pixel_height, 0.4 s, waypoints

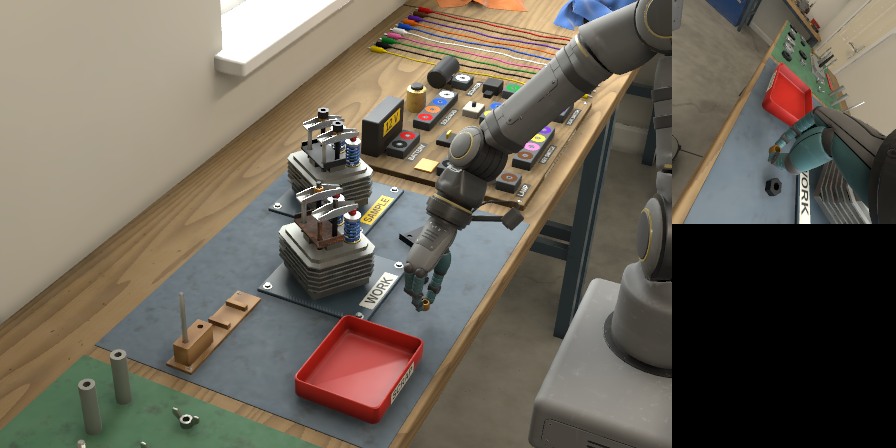R 137 855 1099, 0 100 0, -71 0 -70, 3, tips 13 28 104, 14 49 106, 5 38 53. Base. Camera 887, 1 55 83, 100 -2 0

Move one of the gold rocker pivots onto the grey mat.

R424311014500500499497t501508497i501491497m500500500 B500500500
